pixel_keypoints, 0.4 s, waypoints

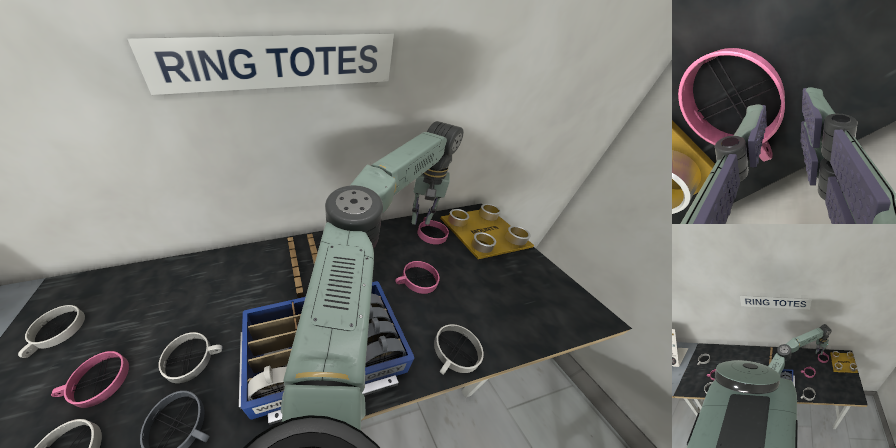R 264 -22 780, 0 77 64, -95 -21 25, 26. Base. Head -13 40. Camera 546, 0 -77 -64

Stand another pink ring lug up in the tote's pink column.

R590452531590502529575498529 B500500500
